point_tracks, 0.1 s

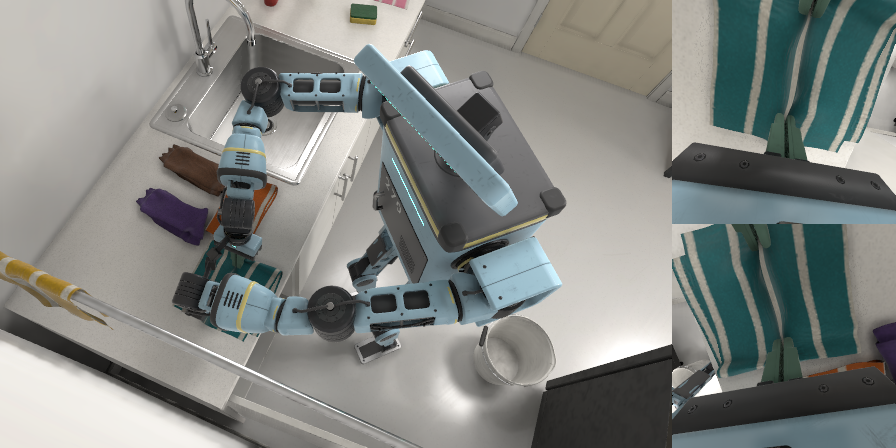R -261 102 1294, -16 61 78, -92 -38 11, 2. L -312 211 1241, -2 31 95, 91 39 -11, 2. Base. Camera 2173, 7 -43 -90
0: (237.2, 234.7, 1.200)
1: (240.7, 262.8, 1.293)
2: (233.2, 259.6, 1.295)
10: (201.4, 298.0, 1.127)
11: (216.5, 307.6, 1.240)
12: (208.7, 304.0, 1.242)
base: (0.000, 0.000, 0.000)

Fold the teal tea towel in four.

0: (236.8, 231.6, 1.184)
1: (240.9, 260.5, 1.276)
2: (232.4, 256.8, 1.279)
10: (200.9, 295.5, 1.111)
11: (216.2, 305.2, 1.224)
12: (208.7, 301.8, 1.226)
